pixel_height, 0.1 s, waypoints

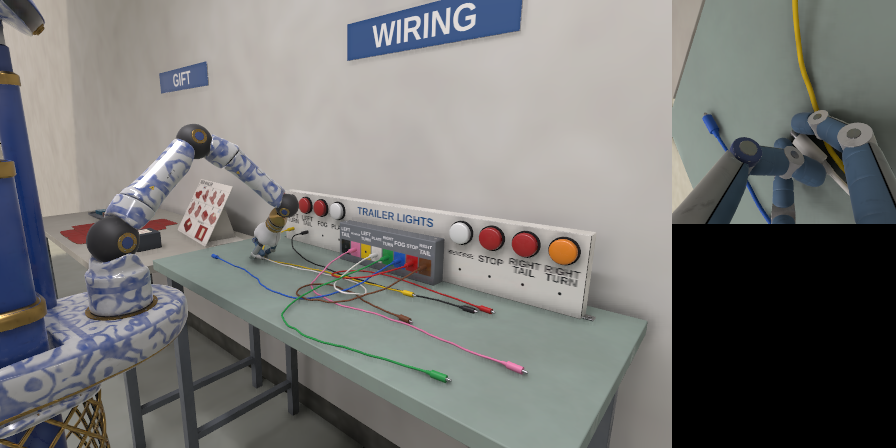R -284 408 1356, -52 74 43, 57 67 -47, 23, tips 0 26 111, 15 8 146, -14 7 146. Base. Camera 426, 0 22 98, 100 1 0

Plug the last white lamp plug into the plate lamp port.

R258253017500501500505t500500499i501505502m498505502 B500500500
